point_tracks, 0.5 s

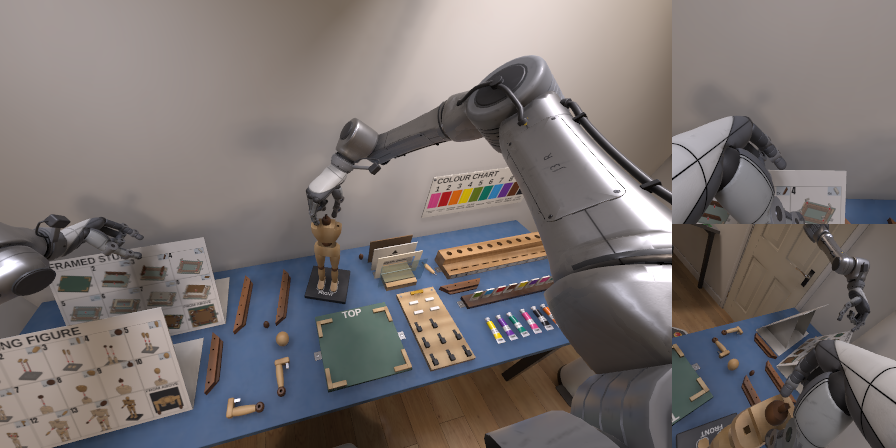R -29 -18 711, 0 74 68, -85 35 -38, 25, tips 14 22 134, 17 80 135, 7 47 80, -11 44 71. L -506 53 628, 51 42 75, 49 57 -66, 34, tips 13 -16 134, 17 -86 136, 7 -47 80, -11 -43 71. Base. Head -13 42. Camera 804, 0 -74 -67
0: (323.4, 180.9, 0.630)
1: (331.7, 213.9, 0.720)
2: (317.9, 219.3, 0.703)
3: (0.014, 0.022, 0.134)
4: (0.017, 0.080, 0.135)
5: (0.007, 0.047, 0.080)
6: (-0.011, 0.044, 0.071)
10: (74.0, 223.9, 0.538)
11: (135.1, 250.6, 0.610)
12: (135.9, 237.2, 0.646)
13: (0.013, -0.016, 0.134)
14: (0.017, -0.086, 0.136)
15: (0.007, -0.047, 0.080)
16: (-0.011, -0.043, 0.071)
base: (0.000, 0.000, 0.000)
head: (-0.229, 0.735)

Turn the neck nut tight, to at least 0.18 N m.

0: (323.2, 180.9, 0.631)
1: (329.3, 214.8, 0.718)
2: (320.3, 218.4, 0.706)
3: (0.016, 0.034, 0.134)
4: (0.017, 0.068, 0.135)
5: (0.007, 0.047, 0.079)
10: (74.1, 223.9, 0.539)
11: (135.2, 250.6, 0.611)
12: (135.9, 237.2, 0.647)
13: (0.013, -0.015, 0.134)
14: (0.017, -0.085, 0.136)
head: (-0.228, 0.734)
